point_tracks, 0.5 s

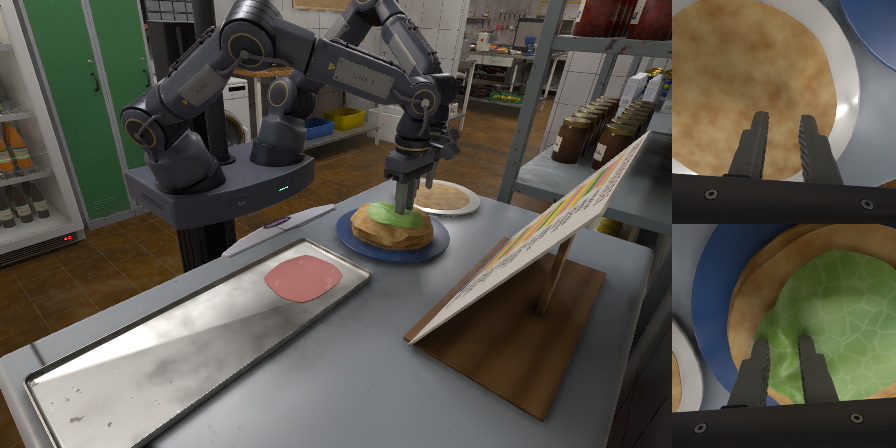R 146 -38 813, -3 88 48, -68 33 -65, 21. L 216 -101 950, -4 88 48, -98 7 -20, 23. Base. Camera 402, 4 -88 -48
0: (410.4, 150.9, 0.756)
1: (408.7, 202.4, 0.827)
2: (397.7, 208.2, 0.800)
10: (428.9, 135.2, 0.893)
11: (413.4, 183.1, 0.946)
12: (429.5, 182.3, 0.954)
base: (0.000, 0.000, 0.000)

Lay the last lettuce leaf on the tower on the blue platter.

0: (409.2, 142.6, 0.741)
1: (407.6, 195.9, 0.811)
2: (395.8, 201.4, 0.785)
10: (429.0, 135.2, 0.893)
11: (413.4, 183.2, 0.946)
12: (429.6, 182.3, 0.954)
